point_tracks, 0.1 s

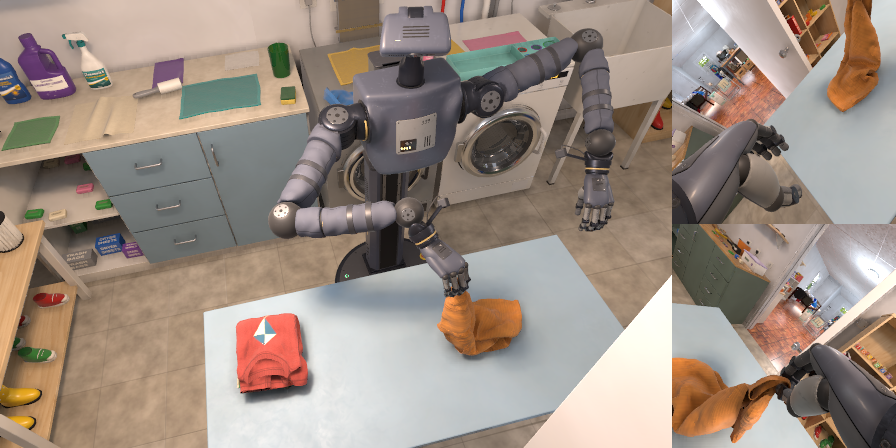R 296 153 1138, 24 78 57, 61 34 -72, 0, tips 16 48 121, 20 62 126, 3 57 124, -12 54 122, -28 57 109. L 714 -14 1333, 4 72 69, 13 -69 71, 51, tips 15 -14 125, 21 -80 125, 4 -80 125, -13 -81 122, -28 -82 110. Base. Camera 1237, -6 -66 -75
0: (449.4, 248.1, 1.070)
1: (450.9, 282.7, 1.145)
2: (457.3, 286.1, 1.131)
3: (0.016, 0.048, 0.121)
4: (0.020, 0.062, 0.126)
5: (0.003, 0.057, 0.124)
6: (-0.012, 0.054, 0.122)
7: (-0.028, 0.057, 0.109)
10: (594.5, 186.2, 1.250)
11: (577.1, 209.9, 1.358)
12: (583.2, 226.5, 1.308)
13: (0.015, -0.014, 0.125)
14: (0.021, -0.080, 0.125)
15: (0.004, -0.080, 0.125)
16: (-0.013, -0.081, 0.122)
17: (-0.028, -0.082, 0.110)
base: (0.000, 0.000, 0.000)

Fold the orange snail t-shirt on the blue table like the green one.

0: (437.6, 259.6, 1.085)
1: (438.3, 291.8, 1.165)
2: (444.5, 295.6, 1.151)
3: (0.019, 0.066, 0.112)
4: (0.020, 0.044, 0.118)
5: (0.004, 0.052, 0.122)
6: (-0.012, 0.055, 0.122)
10: (594.1, 186.1, 1.249)
11: (576.8, 209.9, 1.358)
12: (582.9, 226.6, 1.307)
13: (0.015, -0.014, 0.124)
17: (-0.027, -0.083, 0.110)
